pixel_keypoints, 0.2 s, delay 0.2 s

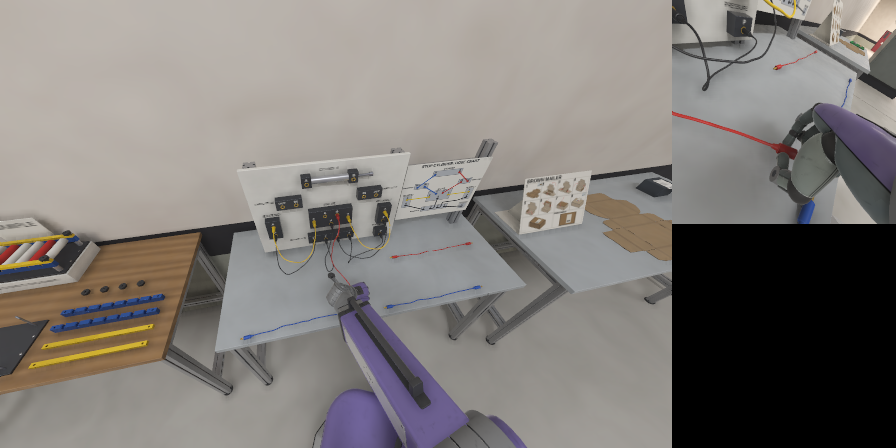R 82 301 968, -11 52 85, 91 -29 29, 0, tips 18 36 104, 20 59 104, 7 33 70, -8 28 65, -17 31 57. Base. Camera 920, 0 -72 -70

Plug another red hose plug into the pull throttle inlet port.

R506598490501609495508608491t499504497i500492496m500500500r500500499l500500501 B500500500
